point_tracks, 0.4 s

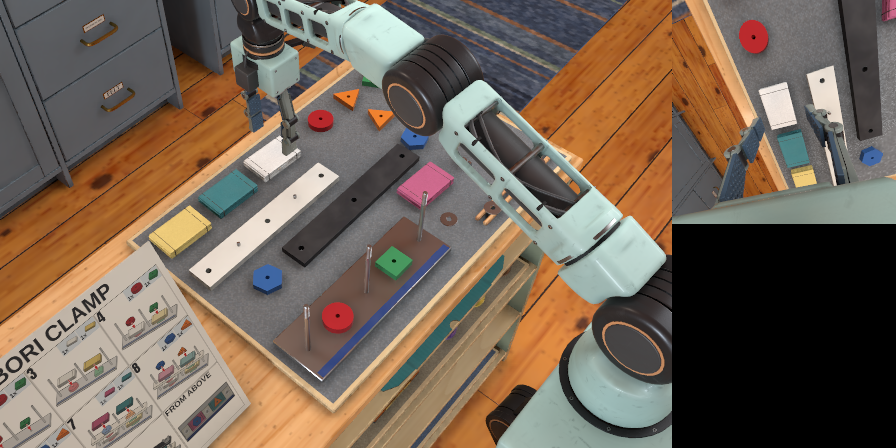R -109 -158 1352, 1 63 78, 72 54 -44, 70. Base. Camera 1064, 0 -62 -79
0: (266.0, 76.4, 1.259)
1: (253.3, 117.9, 1.372)
2: (289.4, 143.4, 1.333)
base: (0.000, 0.000, 0.000)

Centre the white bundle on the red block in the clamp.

0: (266.1, 89.8, 1.290)
1: (253.1, 128.2, 1.403)
2: (288.1, 154.3, 1.365)
